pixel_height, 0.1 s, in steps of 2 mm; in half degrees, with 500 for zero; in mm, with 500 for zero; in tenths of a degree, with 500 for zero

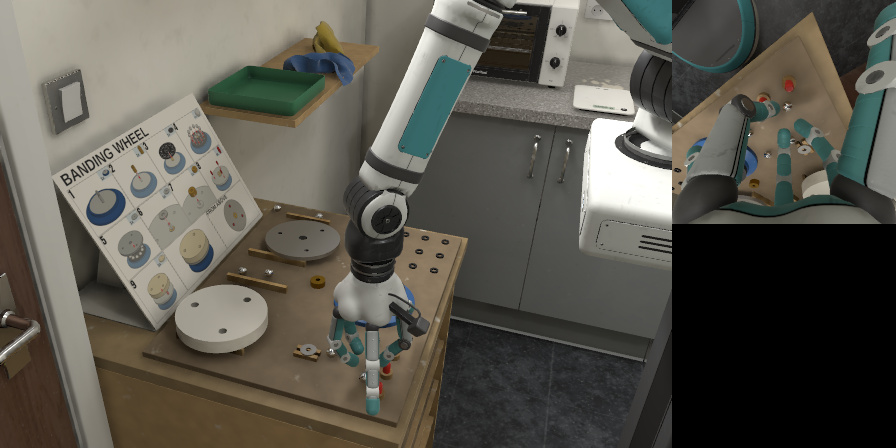R 59 649 723, 0 100 0, -95 0 30, 27, tips 0 -21 147, 113 -37 129, 13 17 146, -12 17 146, -112 -37 129. Base. Camera 1562, 1 51 86, 100 -2 0

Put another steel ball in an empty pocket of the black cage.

R365360451500488500501t500499500i500500500m500500500r500500500l500500500 B500500500
